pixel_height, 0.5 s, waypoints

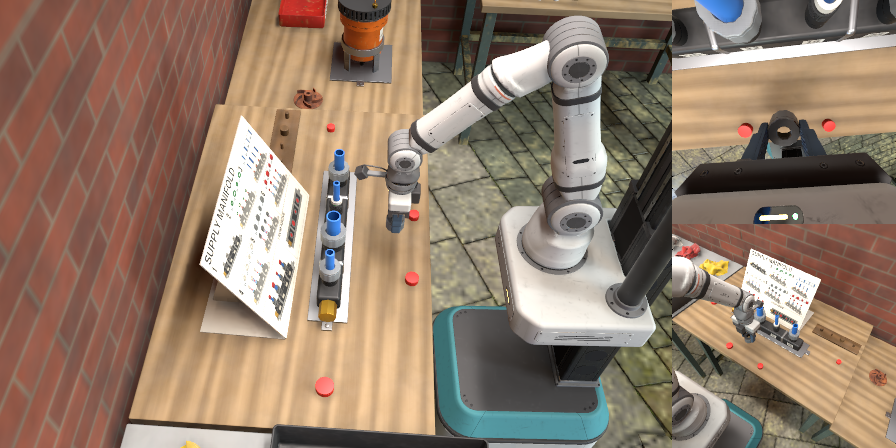R 148 1169 954, 0 100 0, 8 0 100, 42. Base. Camera 1276, 1 78 63, 100 -1 0

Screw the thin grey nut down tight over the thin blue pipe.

R355179190500453500495 B500500500
